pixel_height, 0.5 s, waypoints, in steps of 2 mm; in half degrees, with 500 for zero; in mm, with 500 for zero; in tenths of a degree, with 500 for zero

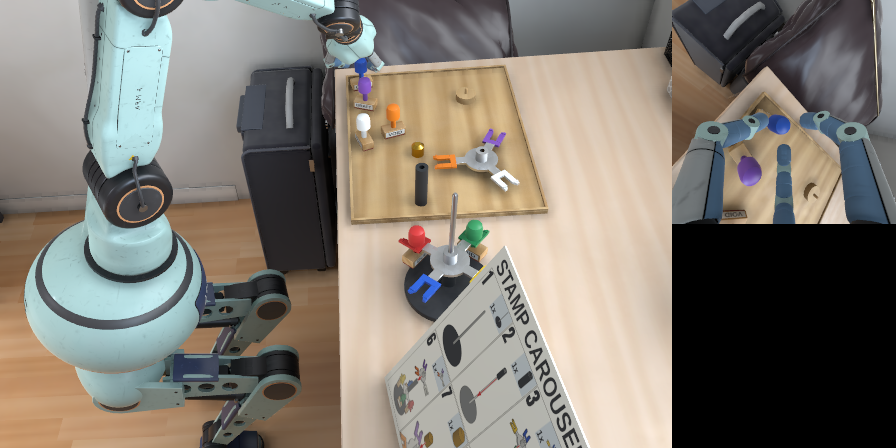R -14 813 1183, 12 80 59, 93 -29 21, 42, tips 0 -29 146, 25 15 147, -25 14 147. Base. Camera 1644, -5 74 67, 100 7 0

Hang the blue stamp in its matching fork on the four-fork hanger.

R360062405499500501500t500500500i500500500m500500500
